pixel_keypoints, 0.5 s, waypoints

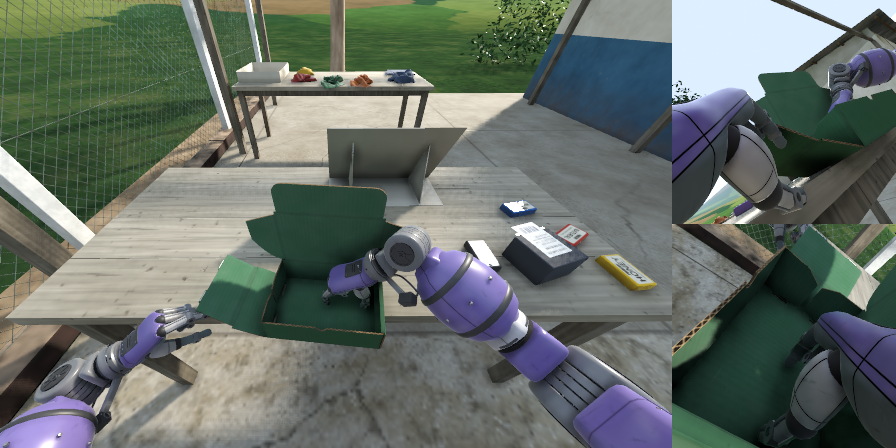R 20 186 526, -1 73 69, -100 -7 7, 48, tips 13 3 124, 14 88 126, 6 44 71, -10 41 63. L -277 213 478, 75 0 66, -37 82 43, 32, tips 15 -14 125, 15 -79 126, 6 -43 74, -10 -41 66. Base. Head 0 43. Camera 1291, 0 -73 -68

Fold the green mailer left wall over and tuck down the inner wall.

R510578515521623511495620510t502501500i501501500m500500501r500500501 L305621480376629463383610467t500497500i499503500m500500500r500500500 B500500500
